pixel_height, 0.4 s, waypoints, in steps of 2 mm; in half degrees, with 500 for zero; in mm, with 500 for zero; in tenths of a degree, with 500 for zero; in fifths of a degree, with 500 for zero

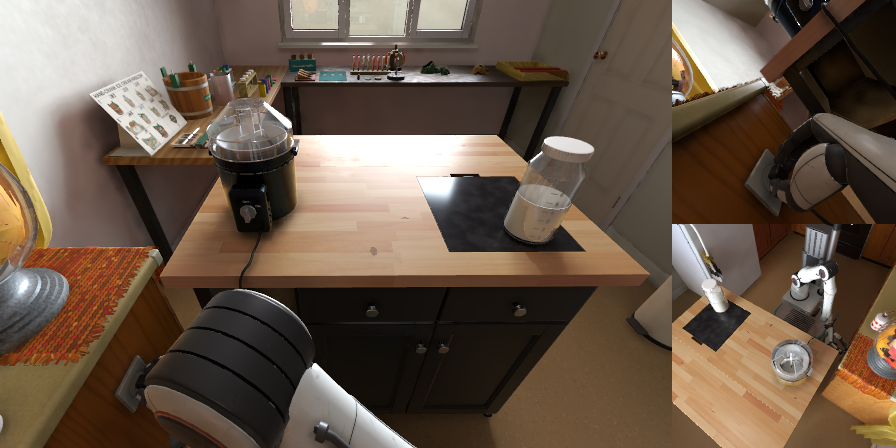R -400 673 310, -96 25 12, 9 -10 99, 22, tips 22 43 176, 34 87 178, 10 85 177, -15 61 80, -31 59 72. Base. Head 0 38. Camera 1398, 0 61 79, 100 0 0

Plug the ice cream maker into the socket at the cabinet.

R144380363500499499485t504541484i497481493m498483492r500500500l501500500 B500500500 E497501
